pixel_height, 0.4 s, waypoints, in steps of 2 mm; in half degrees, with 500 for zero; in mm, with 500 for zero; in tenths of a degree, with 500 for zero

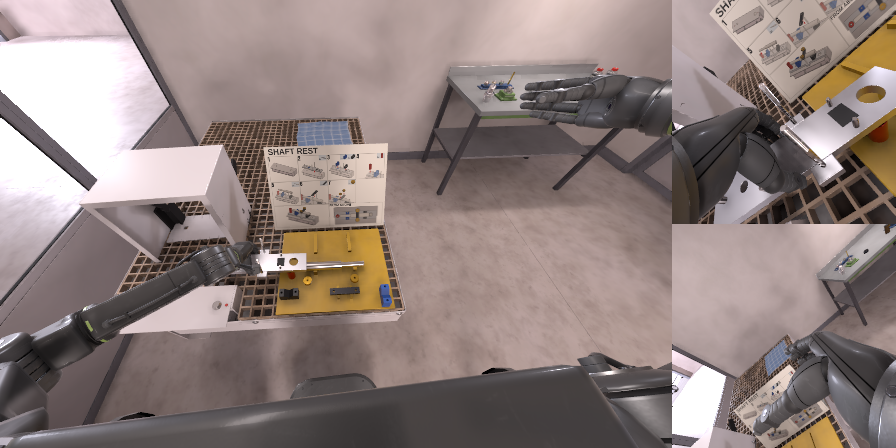R 302 144 361, -89 21 39, 44 24 87, 81, tips 13 -10 103, 18 89 104, 3 90 105, -11 90 102, -24 88 86. L -251 607 325, 2 100 1, 6 1 -100, 52, tips 13 -8 105, 18 -72 105, 3 -72 105, -10 -72 102, -23 -67 92. Base. Camera 1599, 0 79 62, 100 0 0

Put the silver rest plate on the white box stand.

R537093727500500500500 L192287497500500498485t501458487i499525496m500514497r500506500l500501500
